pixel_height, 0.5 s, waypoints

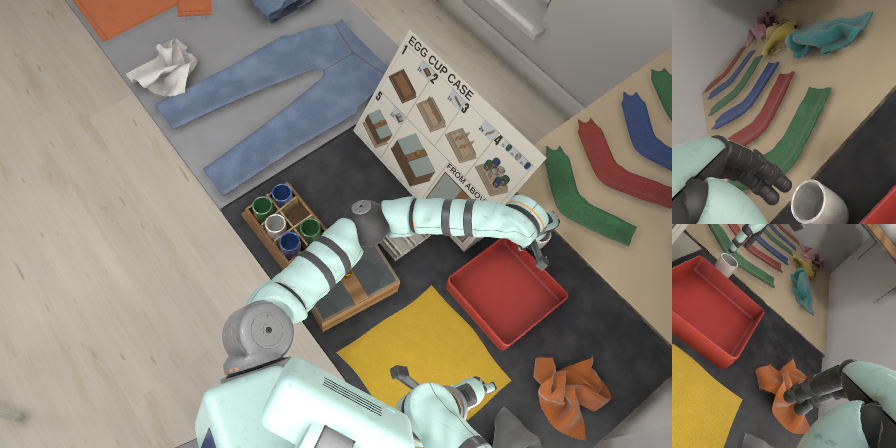R 208 1030 159, 0 100 0, 92 0 40, 81, tips 13 -10 103, 18 89 104, 3 90 105. L 410 1094 493, -1 100 0, -81 -1 -58, 58, tips 13 -4 104, 17 -75 106, 3 -75 105. Base. Camera 1228, 0 90 43, 100 0 0

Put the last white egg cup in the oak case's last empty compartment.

R457397198500500500500 L547226093500500499501t500500500i500501500m500500500 B500500500
